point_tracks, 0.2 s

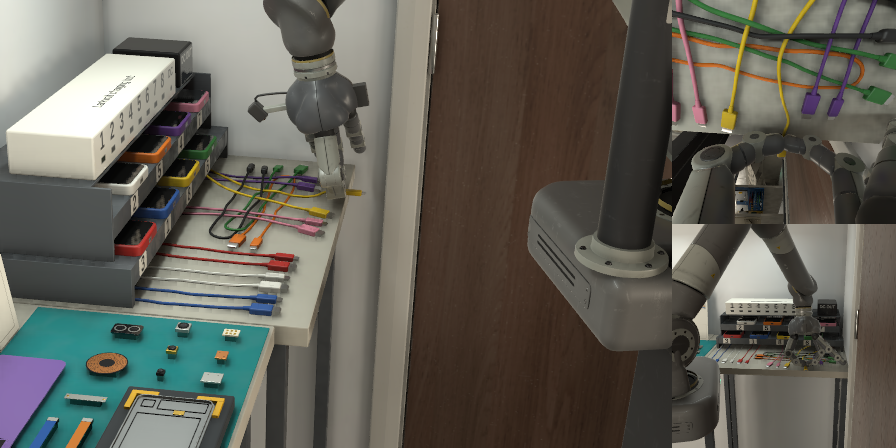R 3 -50 1525, 17 89 42, 4 -43 90, 0, tips 0 -11 159, 30 126 155, 0 7 161, -30 126 155. Base. Camera 1415, 4 -92 -39
0: (322.5, 110.6, 1.475)
1: (337.1, 191.3, 1.516)
2: (337.7, 185.8, 1.534)
3: (0.000, -0.011, 0.159)
4: (0.030, 0.126, 0.155)
5: (0.000, 0.007, 0.161)
6: (-0.030, 0.126, 0.155)
base: (0.000, 0.000, 0.000)

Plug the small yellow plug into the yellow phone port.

0: (319.4, 113.3, 1.478)
1: (333.3, 194.4, 1.518)
2: (335.1, 188.8, 1.536)
3: (0.000, 0.005, 0.148)
4: (0.030, 0.126, 0.156)
5: (0.000, -0.018, 0.144)
6: (-0.030, 0.127, 0.155)
